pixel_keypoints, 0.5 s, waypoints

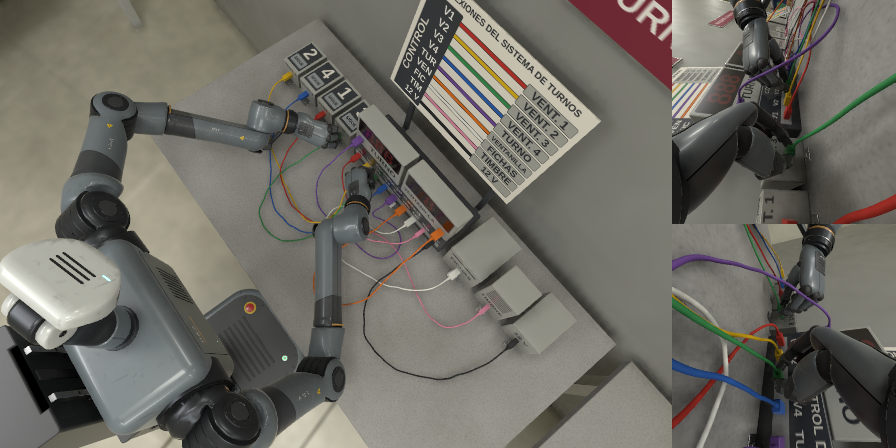R 94 -122 1211, 56 -21 80, -38 -92 2, 0, tips 15 35 122, 25 59 123, 6 45 63, -14 43 56. L -6 -251 1253, 57 -18 80, -75 -50 43, 0, tips 13 -36 122, 25 -58 124, 6 -45 63, -14 -43 56. Base. Camera 1982, 0 -30 -95

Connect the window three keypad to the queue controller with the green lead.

R515442504538437504535427504t504521492i499481491m500500500r500500500 L475366502497364504503368504t505479491i498520491m500500500r500501500 B500500500
